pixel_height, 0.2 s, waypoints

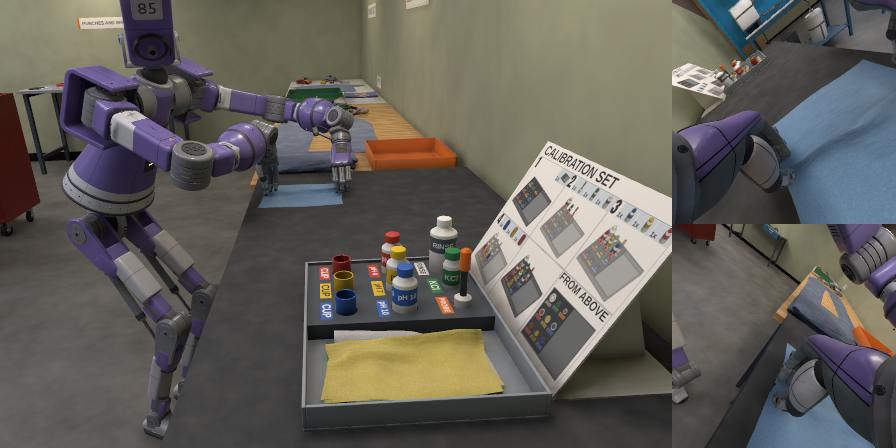R -233 459 1517, 0 100 0, -3 0 100, 19, tips 15 32 123, 21 65 124, 4 67 125, -13 67 122. L -7 460 1531, 0 100 0, -4 0 100, 19, tips 15 -32 123, 21 -65 125, 4 -66 125, -13 -66 121. Base. Camera 480, -1 36 93, 100 3 0

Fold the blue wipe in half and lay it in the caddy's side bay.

R265190018500499500507t500494501i500502501m500501500r500501500 L337187017500499500508t500506501i500498501m500499500r500498500 B500500500
